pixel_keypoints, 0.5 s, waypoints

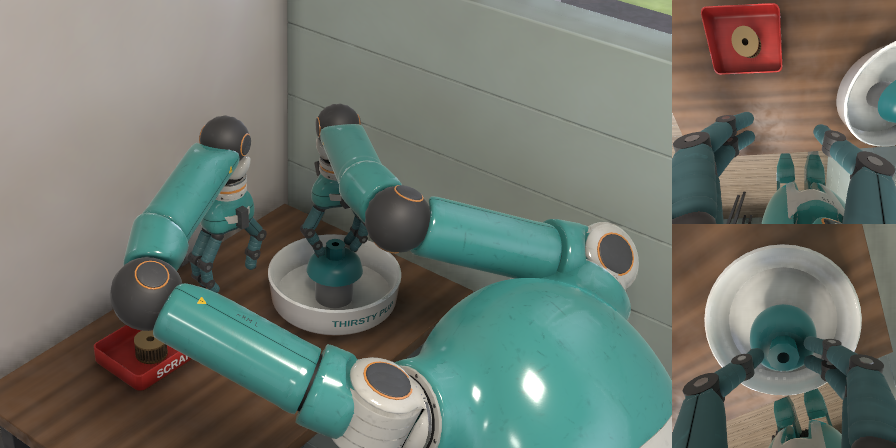R 0 35 1950, -2 83 55, 90 -22 37, 44, tips 0 -31 145, 12 30 146, -12 30 146. L -166 74 1757, -2 84 55, 72 -37 59, 66, tips 0 42 146, 12 -41 147, -12 -41 147. Camera 1228, 2 -83 -55

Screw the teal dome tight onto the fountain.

R500441500490534502507525499t500516500i500485500m500486500 L392473500416552501372586499t500500500i500501500m500500500
